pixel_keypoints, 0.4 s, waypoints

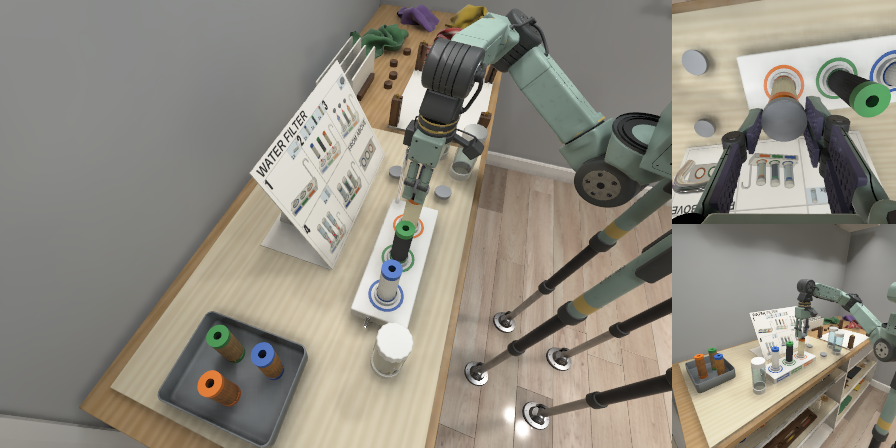R 171 -80 664, 1 59 81, -49 71 -51, 41. Base. Camera 685, -2 -59 -81

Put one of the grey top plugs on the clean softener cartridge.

R593381522585436515575461523 B500500500
